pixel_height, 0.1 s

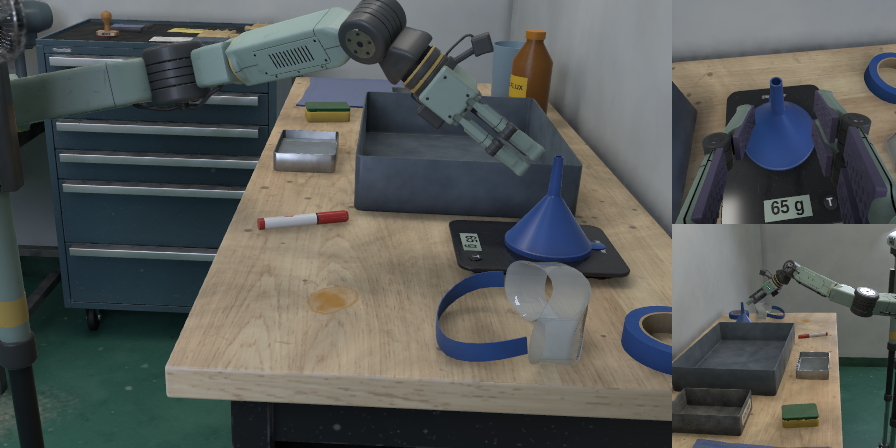R 247 286 1005, 80 58 -14, -17 0 -99, 49. Camera 439, 1 37 93, 100 -3 0

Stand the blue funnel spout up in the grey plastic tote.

R538158139500499500491
